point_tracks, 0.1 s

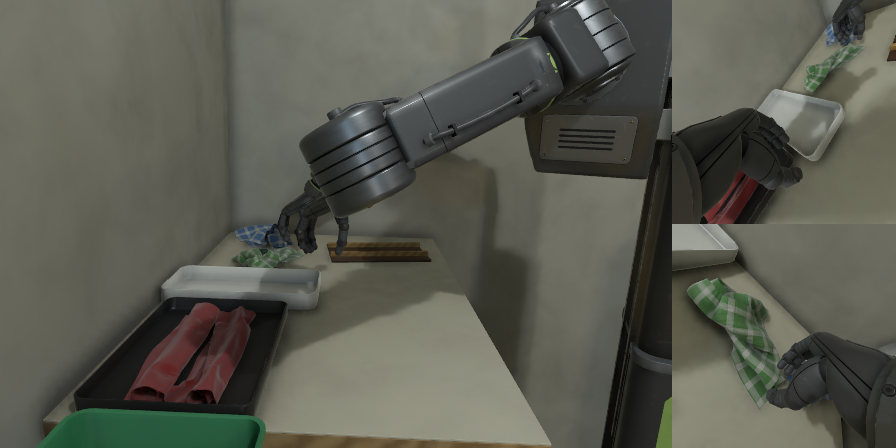R -105 33 1235, -1 96 27, -100 -3 8, 29, tips 13 18 105, 18 60 105, 3 60 106, -11 60 102, -23 62 92. L -18 41 870, 0 96 27, 91 12 -40, 37, tips 12 -15 104, 17 -64 105, 3 -64 105, -11 -65 102, -23 -66 92. Base. Camera 373, 2 -97 -24
0: (293.2, 189.7, 1.203)
1: (303.3, 236.5, 1.233)
2: (284.2, 235.9, 1.237)
3: (0.013, 0.018, 0.105)
4: (0.018, 0.060, 0.105)
5: (0.003, 0.060, 0.106)
6: (-0.011, 0.060, 0.102)
7: (-0.023, 0.062, 0.092)
10: (324.6, 179.6, 0.838)
11: (339.2, 248.1, 0.859)
12: (310.6, 243.8, 0.882)
13: (0.012, -0.015, 0.104)
14: (0.017, -0.064, 0.105)
15: (0.003, -0.064, 0.105)
16: (-0.011, -0.065, 0.102)
17: (-0.023, -0.066, 0.092)
base: (0.000, 0.000, 0.000)

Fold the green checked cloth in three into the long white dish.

0: (292.9, 198.8, 1.209)
1: (302.7, 245.1, 1.240)
2: (284.2, 244.5, 1.243)
3: (0.013, 0.019, 0.105)
4: (0.018, 0.060, 0.106)
5: (0.003, 0.059, 0.106)
6: (-0.011, 0.060, 0.103)
10: (324.6, 179.7, 0.838)
11: (339.2, 248.2, 0.859)
12: (310.6, 243.9, 0.882)
13: (0.013, -0.015, 0.104)
15: (0.004, -0.064, 0.105)
17: (-0.023, -0.067, 0.092)
